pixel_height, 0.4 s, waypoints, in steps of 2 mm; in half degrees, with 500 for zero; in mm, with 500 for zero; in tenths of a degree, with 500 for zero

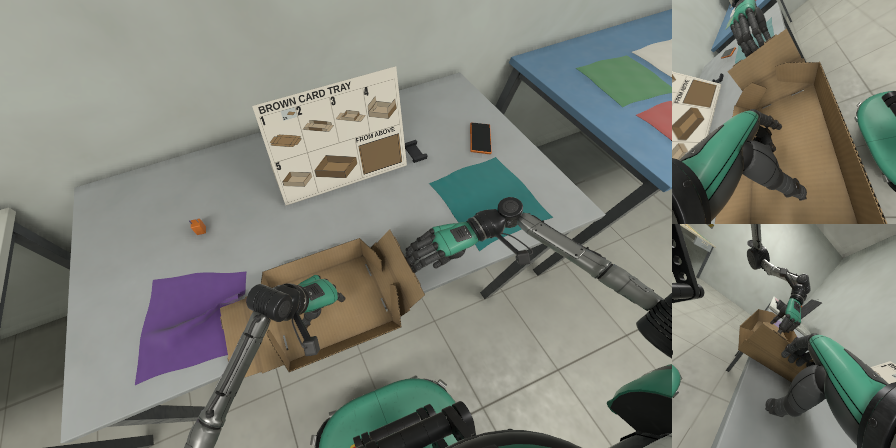R 194 721 307, -47 87 -16, -82 -50 -28, 70, tips 15 5 125, 21 90 125, 4 89 125, -12 90 121, -27 90 109. L -58 744 203, -5 100 -7, -79 -9 -61, 68, tips 15 9 124, 15 -103 124, 6 -44 74, -10 -40 66, -21 -39 59. Base. Camera 1601, -3 86 51, 100 4 0

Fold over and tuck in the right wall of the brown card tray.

R425265440500500500501t500500500i499500500m500500500r500500500l500501500 L321319435493475506503t500503499i501498499m500500500r500500500l500500499 B500500500
